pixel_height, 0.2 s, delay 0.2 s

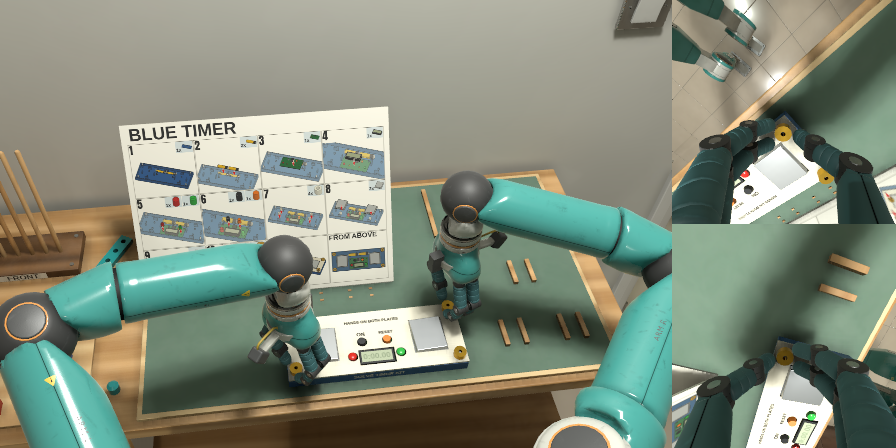R 188 929 670, 1 100 -2, 45 -3 -89, 18, tips 0 -18 146, 12 17 146, -12 17 147. L -55 928 552, 2 100 -1, -80 3 60, 19, tips 0 19 145, 12 -18 147, -12 -17 146. Base. Camera 985, 1 74 67, 100 -1 0

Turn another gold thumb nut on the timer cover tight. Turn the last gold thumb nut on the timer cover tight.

R446301054500429500499t500500500i500500500m500500500 L294365054500431500501t500499500i500500500m500500500 B500500500
